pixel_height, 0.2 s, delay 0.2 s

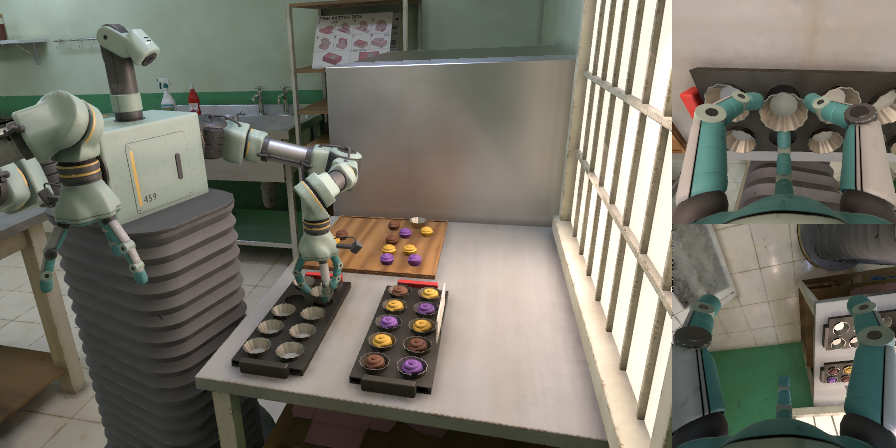R -399 345 756, 0 100 0, 81 0 59, 142, tips 0 -82 147, 71 41 147, -71 41 147. L -64 573 1080, 0 100 0, 26 0 -97, 52, tips 0 34 146, 30 -17 146, -29 -17 147. Base. Camera 623, -2 35 94, 100 5 0

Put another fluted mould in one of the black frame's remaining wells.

R101268279500500500500 L321295033500500500498t500500500i500501500m500501500 B500500500
